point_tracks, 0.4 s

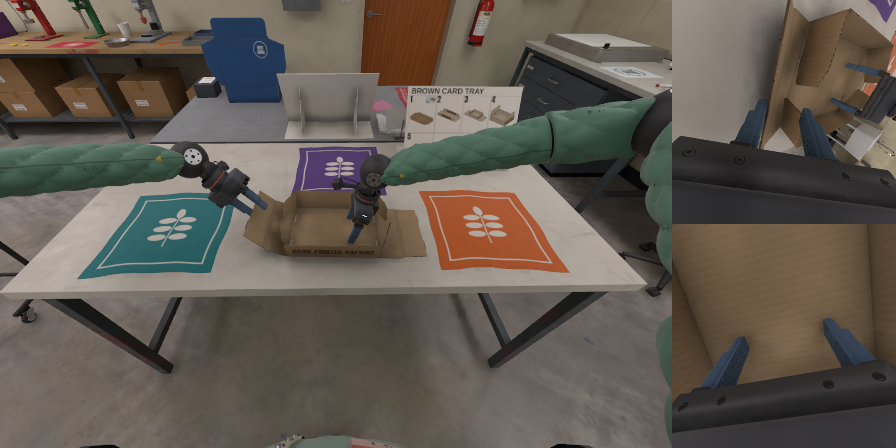R 46 10 793, -27 67 69, 2 -71 70, 90. L -226 -42 746, 64 55 54, 77 -44 -46, 40. Base. Head 0 45. Camera 588, 0 -70 -71
0: (363.7, 197.1, 0.710)
1: (350.6, 239.9, 0.754)
2: (349.8, 213.9, 0.831)
10: (219.9, 181.9, 0.681)
11: (263.2, 203.4, 0.732)
12: (250.1, 213.1, 0.760)
base: (0.000, 0.000, 0.000)
head: (-0.001, 0.784)

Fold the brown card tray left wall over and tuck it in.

0: (363.5, 198.9, 0.714)
1: (350.6, 241.3, 0.758)
2: (349.8, 215.3, 0.835)
10: (226.8, 174.5, 0.665)
11: (267.6, 200.0, 0.724)
12: (255.1, 207.5, 0.745)
head: (-0.002, 0.782)
